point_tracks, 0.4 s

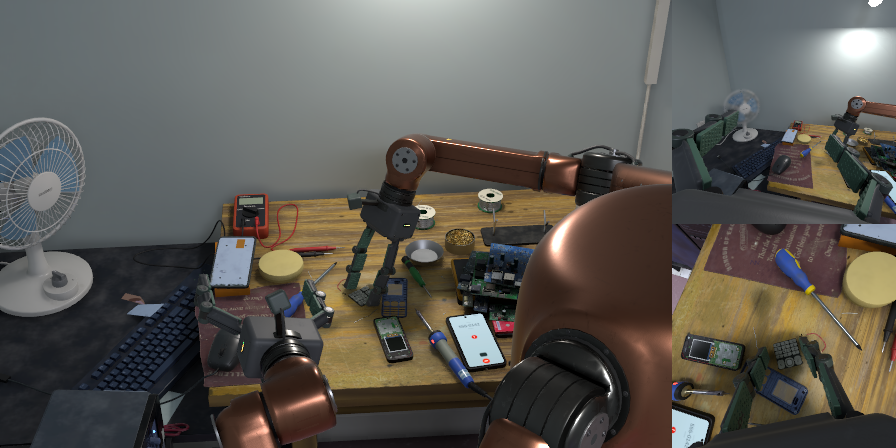R 53 118 1954, -30 90 32, -59 -44 67, 55. L -112 83 1445, -27 -48 83, 94 7 34, 138. Camera 1230, -2 -82 -57
0: (383.5, 228.6, 1.915)
1: (375.6, 295.7, 1.928)
2: (351.0, 276.3, 1.979)
10: (273.2, 332.4, 1.345)
11: (308.5, 285.7, 1.472)
12: (198.4, 280.4, 1.418)

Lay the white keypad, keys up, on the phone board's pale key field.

0: (383.7, 229.7, 1.917)
1: (375.7, 296.7, 1.930)
2: (351.2, 277.2, 1.981)
10: (273.5, 332.1, 1.344)
11: (308.7, 285.5, 1.471)
12: (198.6, 280.2, 1.418)
